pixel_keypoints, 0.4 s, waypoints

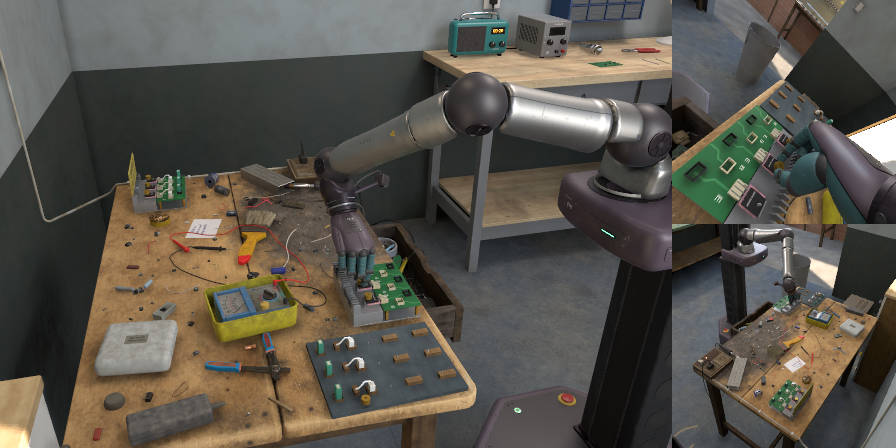R 50 110 1217, 1 89 46, 36 42 -83, 2, tips 13 35 124, 17 59 126, 7 45 70, -10 41 62, -22 41 55. Base. Camera 714, -1 -89 -46

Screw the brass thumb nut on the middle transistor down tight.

R524501500520574503526583498t503495500i498504500m500500500r500500499l500500500 B500500500
